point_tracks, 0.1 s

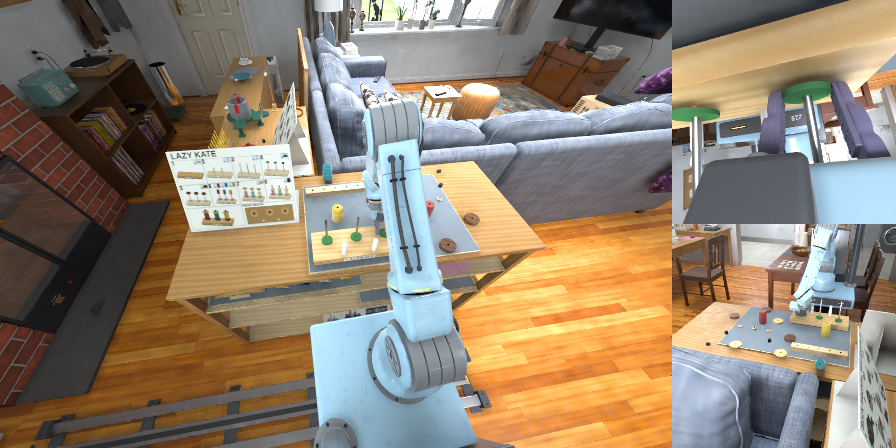R 156 26 811, 10 93 34, 99 -13 7, 38. Base. Head -10 52. Camera 716, 0 -62 -79
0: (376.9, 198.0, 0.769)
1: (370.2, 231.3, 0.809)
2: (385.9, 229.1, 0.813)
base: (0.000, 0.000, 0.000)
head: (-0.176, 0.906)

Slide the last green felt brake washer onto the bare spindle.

0: (376.9, 198.0, 0.769)
1: (368.2, 231.6, 0.808)
2: (387.9, 228.8, 0.813)
